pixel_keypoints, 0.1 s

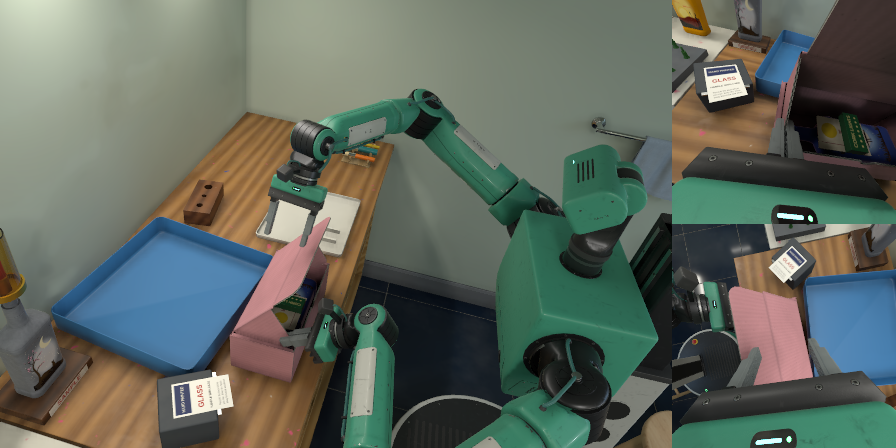R -106 23 1067, -29 92 25, -94 -32 12, 70. L -104 246 1068, -88 21 43, 24 -59 77, 2. Base. Camera 995, 11 -78 -62

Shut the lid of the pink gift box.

R466455508471543510432523506 L500661500451666498449674503 B500500500
